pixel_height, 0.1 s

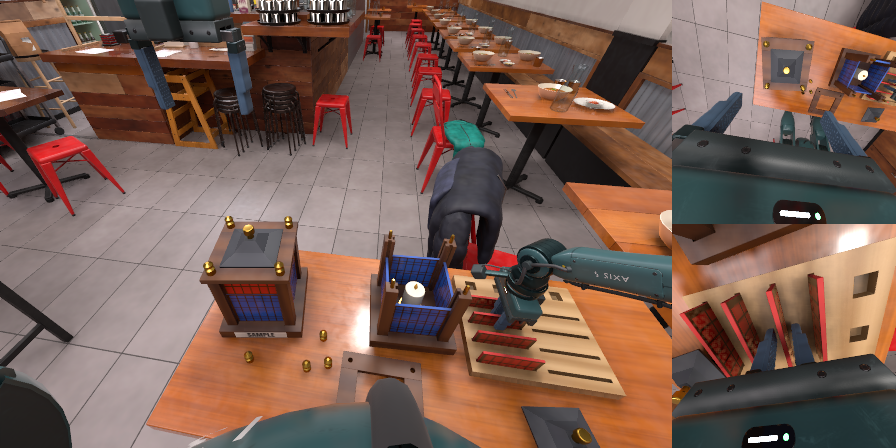R 375 589 332, 0 100 -1, 16 1 99, 22. L -183 129 402, 0 100 0, 99 0 -17, 110. Base. Camera 639, 0 66 75, 100 0 0

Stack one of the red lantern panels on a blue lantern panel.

R498318050500500500500 L204100510 B500500500
